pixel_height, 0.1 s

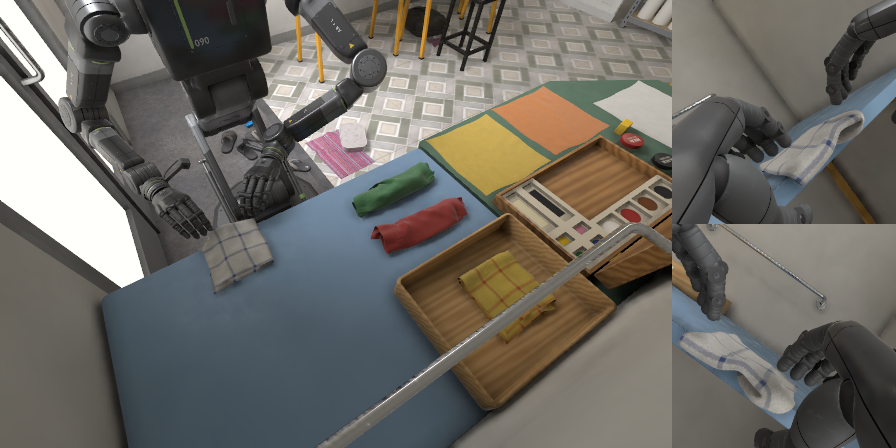R -339 651 444, 57 64 -51, 49 -76 -42, 55, tips 15 12 125, 21 82 125, 4 82 125, -13 83 121, -28 84 110. L -229 650 505, -15 64 -75, 13 77 63, 55, tips 15 -12 124, 21 -82 126, 4 -82 125, -13 -83 122, -28 -85 109. Base. Camera 663, -2 82 57, 100 2 0

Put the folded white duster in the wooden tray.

R204228015500501499512t500492500i500508500m500508500r500508500l500508498 L250214011500506500501t500500500i500500500m500500500 B500500500
